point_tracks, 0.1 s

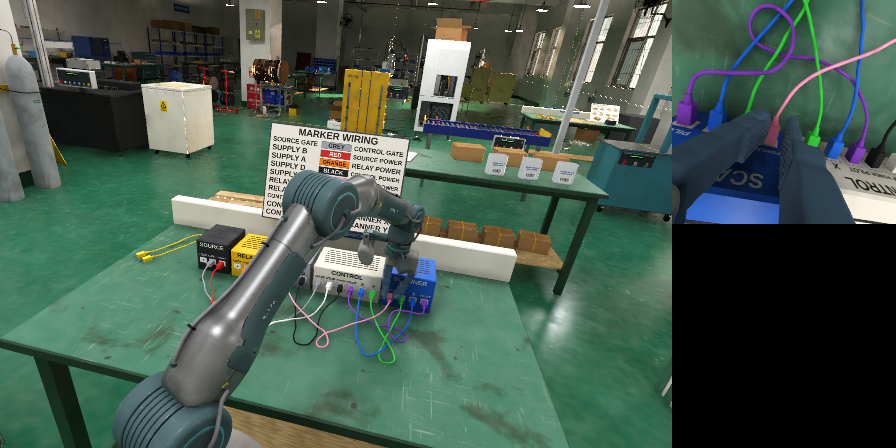R 148 200 1077, -13 90 42, -97 -21 14, 17. Base. Camera 1481, 8 -91 -41
0: (394.8, 256.8, 1.027)
1: (392.8, 293.9, 1.075)
2: (380.2, 291.0, 1.080)
base: (0.000, 0.000, 0.000)

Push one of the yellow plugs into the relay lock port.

0: (396.2, 250.4, 1.003)
1: (394.0, 288.7, 1.051)
2: (381.2, 285.7, 1.056)
